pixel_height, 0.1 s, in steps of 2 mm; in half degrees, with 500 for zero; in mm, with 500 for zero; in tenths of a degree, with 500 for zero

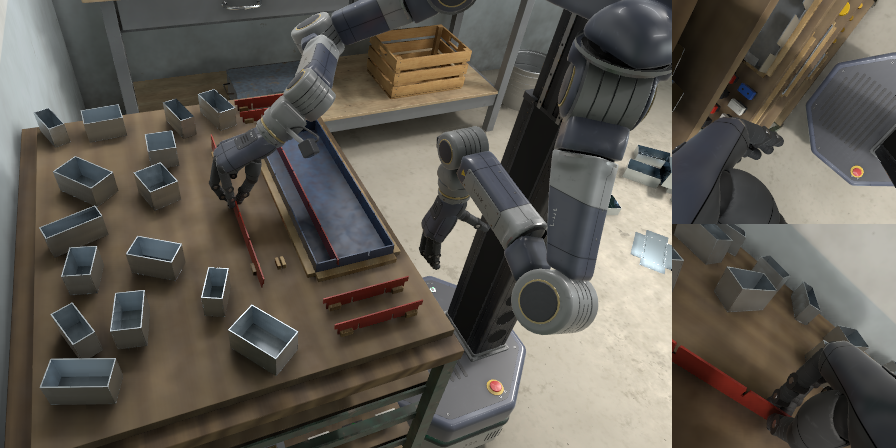R -147 654 721, -16 98 -6, -92 -18 -35, 0, tips 15 37 125, 24 51 126, 6 52 125, -10 40 66, -21 40 59. L 298 756 736, 64 76 1, 76 -64 13, 96, tips 15 12 123, 21 -106 124, 4 -106 125, -13 -107 122, -28 -104 102. Base. Camera 1576, 5 70 71, 100 -6 0

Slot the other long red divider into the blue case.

R231189471500500500500t501514495i498494497m499494497r500500497l500500498 L457241410 B500500500
